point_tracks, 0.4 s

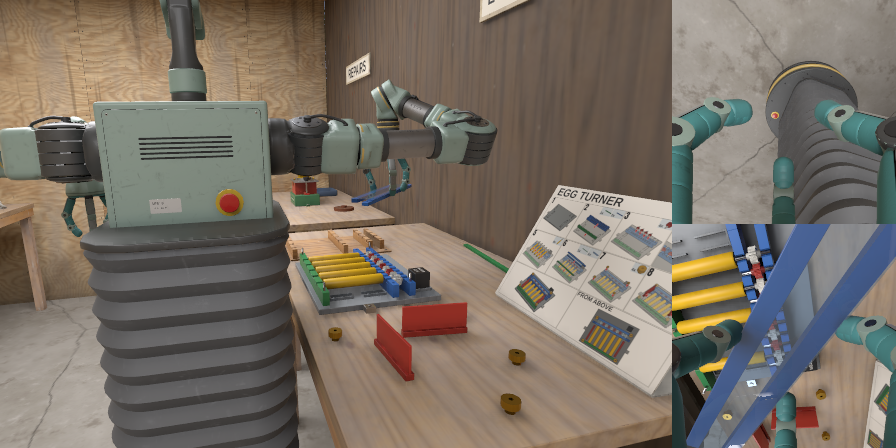R 144 -99 1142, 3 98 21, 89 7 -46, 78, tips 0 -42 146, 42 26 147, -42 27 147. L -624 17 1065, 2 98 20, 45 -19 87, 54, tips 0 35 147, 31 -18 147, -31 -18 147. Base. Camera 387, -2 -98 -21
0: (387.2, 142.7, 1.116)
1: (370.9, 186.5, 1.164)
2: (404.7, 187.6, 1.119)
3: (0.000, -0.042, 0.146)
4: (0.042, 0.026, 0.147)
5: (-0.042, 0.027, 0.147)
10: (85.1, 182.9, 1.041)
11: (105.5, 226.7, 1.097)
12: (77.5, 232.7, 1.033)
13: (0.000, 0.035, 0.147)
14: (0.031, -0.018, 0.147)
15: (-0.031, -0.018, 0.147)
base: (0.000, 0.000, 0.000)

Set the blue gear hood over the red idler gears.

0: (380.2, 179.4, 1.124)
1: (365.2, 223.3, 1.147)
2: (395.2, 222.3, 1.151)
3: (0.000, -0.025, 0.142)
4: (0.037, 0.014, 0.146)
5: (-0.037, 0.015, 0.146)
10: (85.1, 182.9, 1.040)
11: (105.5, 226.6, 1.097)
12: (77.6, 232.6, 1.033)
14: (0.030, -0.018, 0.146)
15: (-0.030, -0.018, 0.147)
base: (0.000, 0.000, 0.001)
